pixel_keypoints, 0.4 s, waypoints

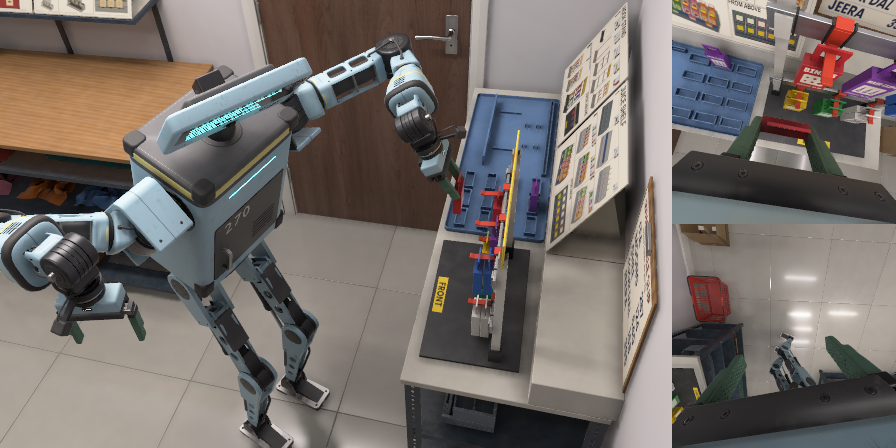R -426 208 1295, 9 71 70, -100 6 7, 110. L 303 -96 1731, 58 67 47, -27 70 -66, 58. Base. Camera 1448, -10 -71 -70

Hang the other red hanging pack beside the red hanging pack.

R253603500308661500241666500 L603402479626468481630439479 B500500500
